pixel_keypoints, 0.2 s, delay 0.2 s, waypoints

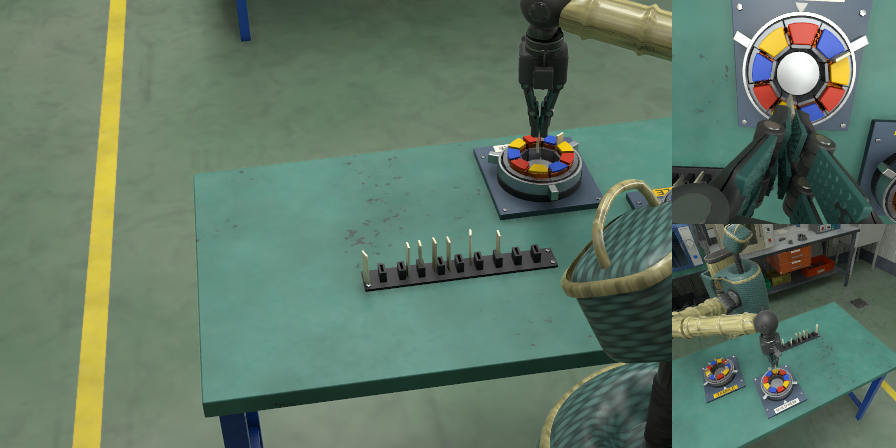R 360 -180 1943, 6 80 60, 99 3 -14, 2. Base. Camera 1234, -6 -79 -61

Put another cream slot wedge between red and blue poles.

R709236532701323531710324531 B500500500
